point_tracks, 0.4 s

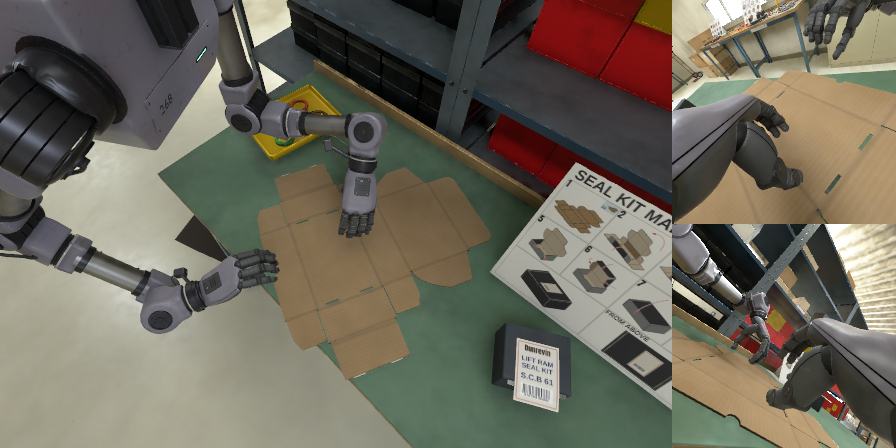R -156 97 839, 79 0 62, 47 -64 -60, 50, tips 15 14 124, 23 79 126, 5 79 125, -14 80 122, -35 80 109. L 23 -14 928, -14 50 86, 3 -86 51, 60, tips 15 -9 124, 24 -84 125, 5 -84 125, -14 -84 122, -36 -85 110. Base. Camera 841, -6 -52 -85
0: (210.3, 271.5, 0.765)
1: (258.6, 276.1, 0.860)
2: (270.1, 257.9, 0.817)
3: (0.015, 0.014, 0.124)
4: (0.023, 0.079, 0.126)
5: (0.005, 0.079, 0.125)
6: (-0.014, 0.080, 0.122)
7: (-0.035, 0.080, 0.109)
10: (353.1, 188.8, 0.825)
11: (344.5, 203.4, 0.948)
12: (344.0, 231.4, 0.908)
13: (0.015, -0.009, 0.124)
14: (0.024, -0.084, 0.125)
15: (0.005, -0.084, 0.125)
16: (-0.014, -0.084, 0.122)
17: (-0.036, -0.085, 0.110)
base: (0.000, 0.000, 0.000)

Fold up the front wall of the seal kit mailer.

0: (214.4, 277.6, 0.775)
1: (261.4, 280.7, 0.872)
2: (272.9, 262.8, 0.829)
3: (0.016, 0.014, 0.124)
5: (0.005, 0.080, 0.125)
6: (-0.014, 0.079, 0.122)
10: (354.1, 193.7, 0.838)
11: (345.1, 207.8, 0.961)
12: (345.0, 235.5, 0.920)
14: (0.023, -0.084, 0.125)
